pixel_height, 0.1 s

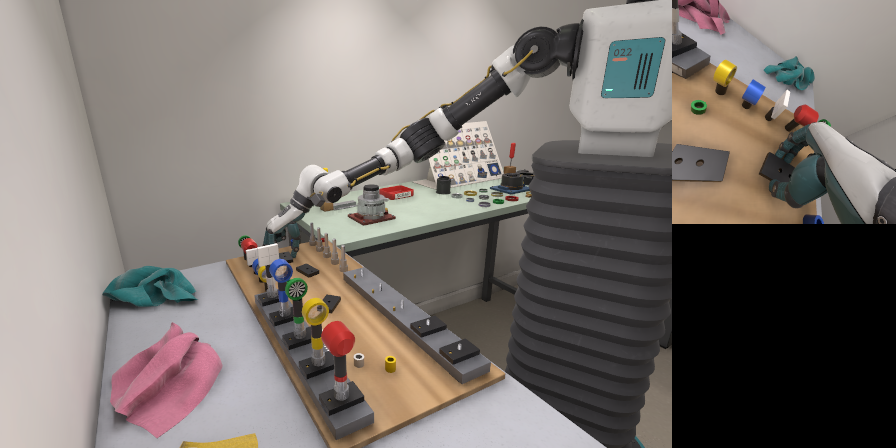R -159 432 975, 0 100 -1, -96 0 -28, 29, tips 15 22 125, 24 66 126, 7 66 125, -10 40 60, -21 40 54. Base. Camera 459, -1 34 94, 100 4 0

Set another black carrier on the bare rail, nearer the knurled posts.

R282250043501497500485t501516497i499491498m499493497r500501497l500501498 B500500500
